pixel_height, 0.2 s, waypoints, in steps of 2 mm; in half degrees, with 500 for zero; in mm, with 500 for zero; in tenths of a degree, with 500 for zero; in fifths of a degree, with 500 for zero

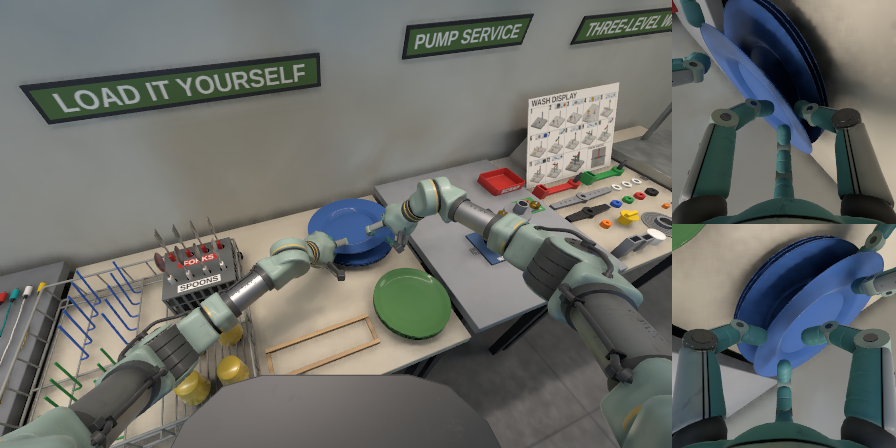R 128 620 562, -39 86 32, -67 -50 55, 42, tips 0 -28 133, 25 15 132, -25 15 133. L -4 638 530, 40 62 67, -15 77 -62, 28, tips 0 22 147, 19 -11 147, -19 -11 147. Base. Head 0 46. Camera 1473, 0 72 69, 100 0 0

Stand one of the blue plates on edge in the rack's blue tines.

R378232427500500499499t500501499i500500500m500500500 L334244416500500500494t500496500i496502500m504502500 B500500500
